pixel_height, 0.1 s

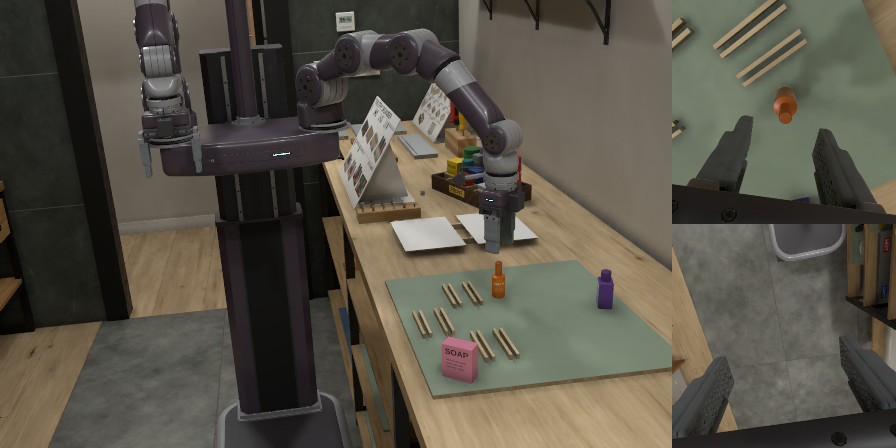R -374 389 1480, 0 100 0, 99 0 13, 94. L 305 571 1393, -1 100 0, 63 0 78, 54. Base. Camera 705, -2 34 94, 100 7 0

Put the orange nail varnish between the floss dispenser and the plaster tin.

R173167316 L498248119 B500500500
